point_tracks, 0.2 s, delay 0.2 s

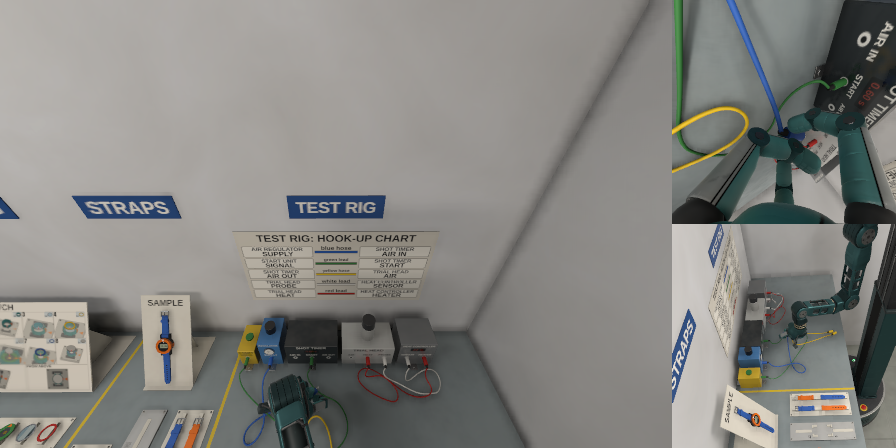R -73 524 678, 31 38 87, 46 -86 21, 22, tips 0 30 106, 12 7 137, -12 7 136. Base. Head 0 33. Camera 1668, 0 -84 -55
0: (292.1, 410.1, 0.573)
1: (307.7, 403.4, 0.673)
2: (314.3, 389.2, 0.682)
3: (0.000, 0.030, 0.106)
4: (0.012, 0.007, 0.137)
5: (-0.012, 0.007, 0.136)
base: (0.000, 0.000, 0.000)
head: (-0.001, 0.579)

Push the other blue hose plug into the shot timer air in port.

0: (286.6, 403.2, 0.585)
1: (298.9, 391.8, 0.693)
2: (301.4, 381.9, 0.701)
4: (-0.002, -0.001, 0.126)
5: (0.002, -0.001, 0.126)
